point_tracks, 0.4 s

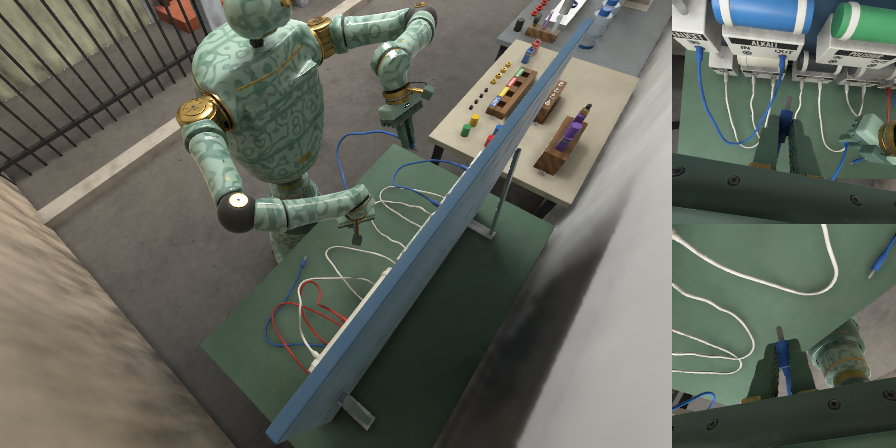R 54 -1 1003, 1 27 96, -96 26 -7, 13. L 199 -227 867, 34 73 59, -74 60 -31, 13. Base. Camera 1859, -6 -51 -86
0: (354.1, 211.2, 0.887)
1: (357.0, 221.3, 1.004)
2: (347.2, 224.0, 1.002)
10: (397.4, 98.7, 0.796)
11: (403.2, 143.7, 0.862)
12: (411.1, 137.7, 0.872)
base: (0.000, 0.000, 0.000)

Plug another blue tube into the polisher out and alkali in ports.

0: (346.9, 202.7, 0.842)
1: (352.9, 225.5, 0.944)
2: (347.3, 228.8, 0.939)
10: (410.3, 110.1, 0.894)
11: (417.0, 147.7, 0.964)
12: (420.8, 144.0, 0.971)
